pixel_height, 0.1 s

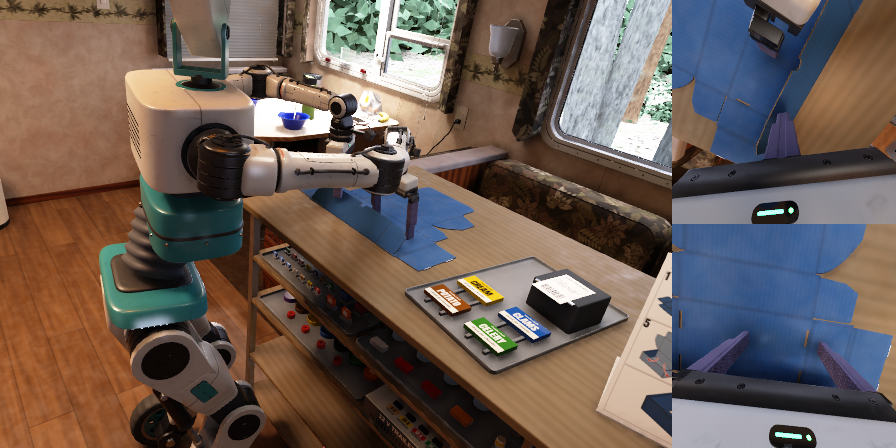R 228 611 1237, 12 99 10, 61 0 -80, 128. L 67 570 1322, 5 100 3, -30 4 -95, 0. Base. Camera 628, 5 45 89, 99 -11 0

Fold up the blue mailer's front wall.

R390229000499498501501 L339195047501494500501 B500500500
